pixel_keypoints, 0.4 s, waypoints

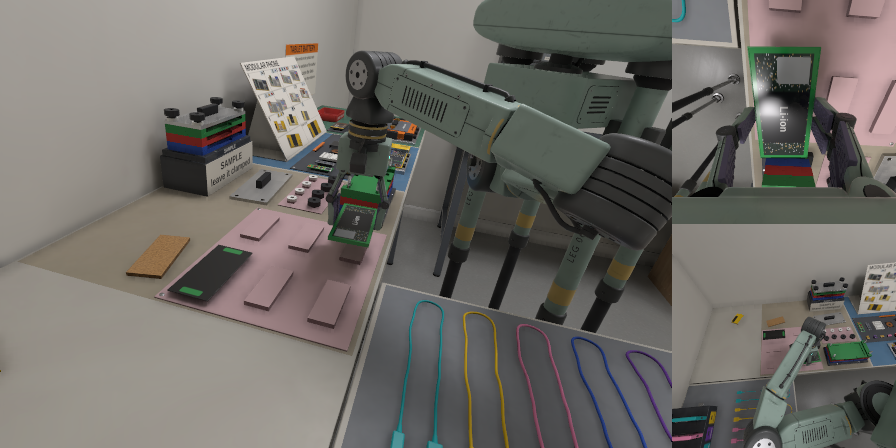R 37 -13 701, -9 88 46, -97 -18 15, 71. Base. Camera 381, 9 -88 -46

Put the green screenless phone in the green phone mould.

R535337556548436553506426551 B500500500
